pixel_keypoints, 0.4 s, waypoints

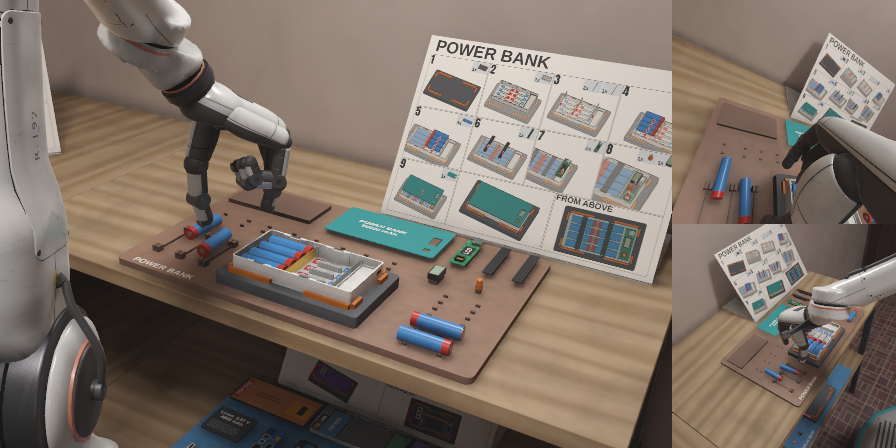R -135 -25 1079, -7 90 43, 81 -20 54, 49, tips 21 18 177, 21 115 178, 9 62 105, -14 57 93, -30 56 84. Camera 527, 4 -90 -43

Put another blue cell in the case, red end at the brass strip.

R377355516363491505394464524t500500500i500500500m500500500r500500500l501500500
